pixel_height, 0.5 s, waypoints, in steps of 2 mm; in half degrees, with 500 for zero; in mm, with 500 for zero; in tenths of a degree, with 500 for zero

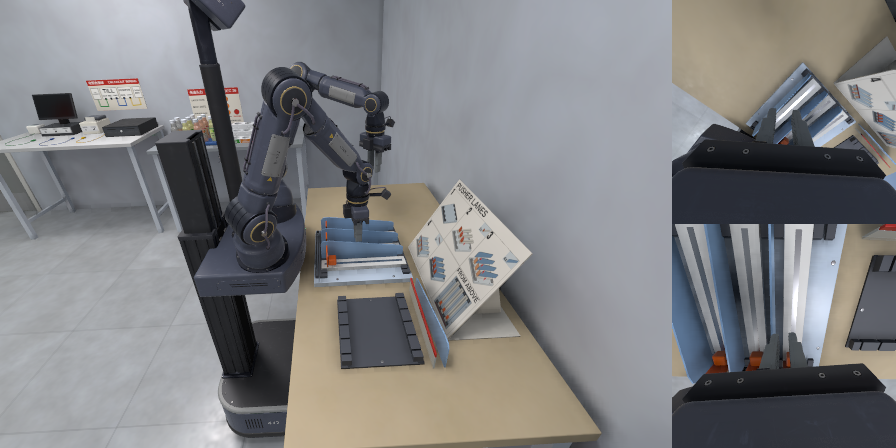R 51 557 876, 0 100 0, 14 0 -99, 13. L 124 411 1104, 0 100 0, 65 0 -76, 22. Base. Camera 1500, -2 50 86, 100 4 0

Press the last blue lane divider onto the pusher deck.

R384254474500431500500 L374167545500501500500 B500500500
